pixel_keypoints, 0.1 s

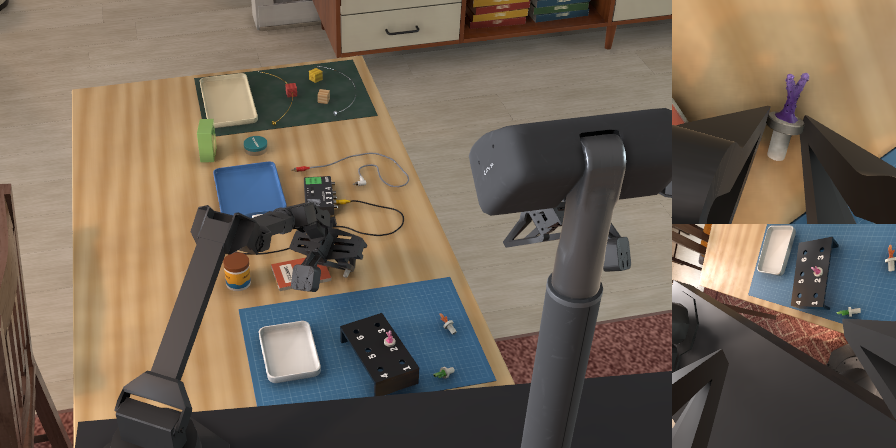R 283 27 1519, -67 50 55, 61 -5 79, 66. L 21 86 1969, 40 51 76, 86 9 -51, 19. Camera 2050, -1 -78 -63

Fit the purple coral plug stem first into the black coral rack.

R747465500670527500696522500 L485518500515565501503561499
